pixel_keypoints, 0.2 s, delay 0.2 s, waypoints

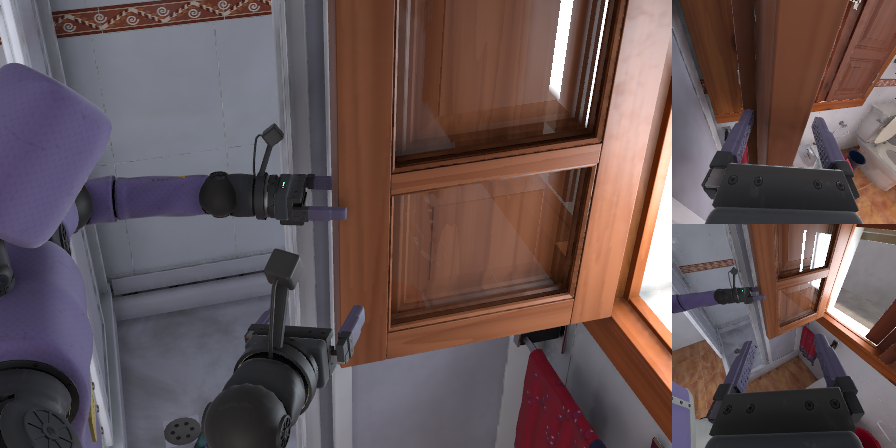R -19 87 840, 28 -38 88, 96 3 -29, 68. L 6 -37 1294, 100 3 -8, -8 57 -82, 68. Camera 1932, -1 -82 -57

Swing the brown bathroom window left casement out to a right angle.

R435739500435631500523640500 L374462497452491496459441497
